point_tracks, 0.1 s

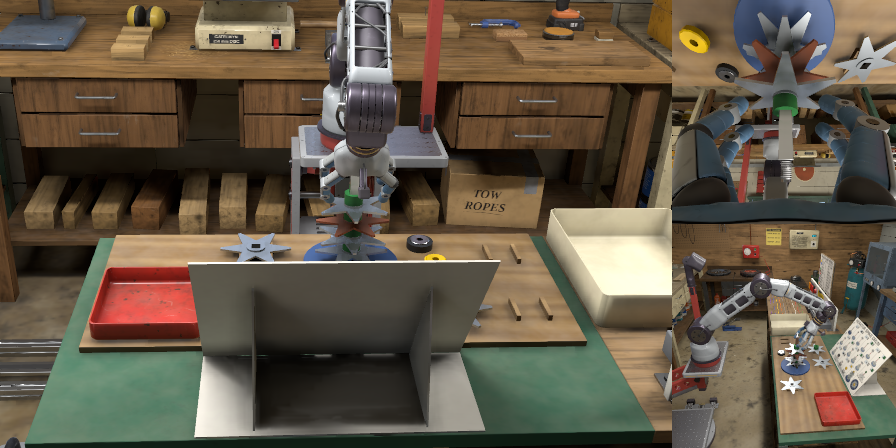R 36 -65 1544, -7 45 89, -100 1 -8, 78, tips 19 -47 147, 18 47 147, -18 47 147, -18 -47 146. Base. Camera 844, 3 -88 -47
0: (361.1, 151.8, 1.437)
1: (382.0, 186.5, 1.548)
2: (327.8, 187.0, 1.540)
3: (0.019, -0.047, 0.147)
4: (0.018, 0.047, 0.147)
5: (-0.018, 0.047, 0.147)
6: (-0.018, -0.047, 0.146)
base: (0.000, 0.000, 0.000)

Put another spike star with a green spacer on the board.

0: (359.2, 151.5, 1.461)
1: (379.9, 185.7, 1.571)
2: (326.3, 185.8, 1.564)
6: (-0.018, -0.046, 0.146)
